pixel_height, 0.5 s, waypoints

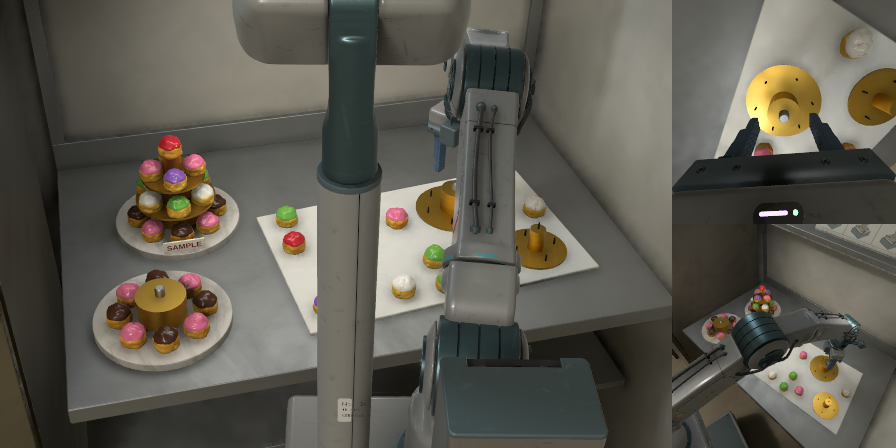R 227 979 1436, 1 100 0, 76 -1 -65, 67. Camera 1068, 1 61 79, 100 -1 0

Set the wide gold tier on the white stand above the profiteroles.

R454195037500500500500
